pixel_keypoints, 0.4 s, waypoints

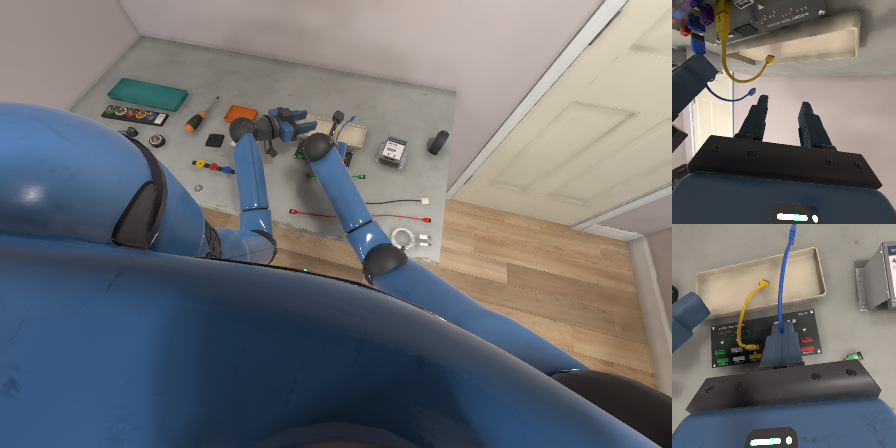R -2 -250 793, 17 -30 94, 97 23 -11, 4. L -91 -337 780, 71 -40 59, -61 -76 22, 44. Camera 695, 0 -39 -92

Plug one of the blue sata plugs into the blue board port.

R491386500496385499501387501 L440353500
